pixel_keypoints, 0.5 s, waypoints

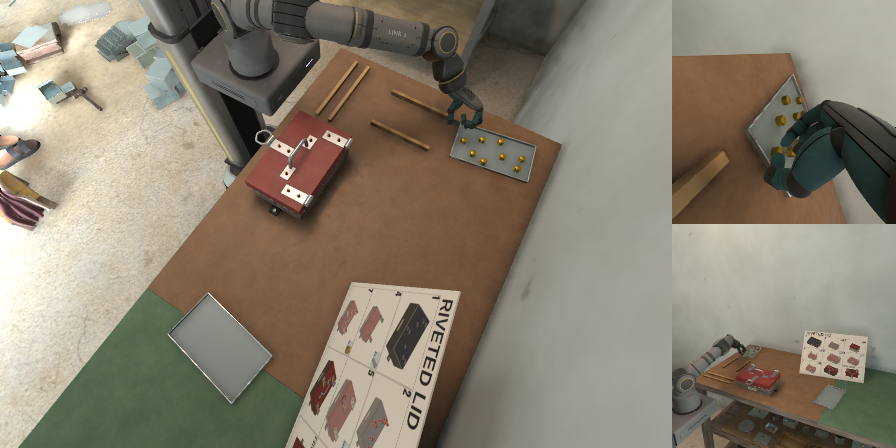R 324 -249 811, -3 66 75, 93 29 -22, 4, tips 15 27 90, 15 52 91, 5 36 62. Base. Camera 702, -1 -35 -94

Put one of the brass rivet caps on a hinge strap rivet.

R636300531617364526623366528t500500500i500500500m500500499
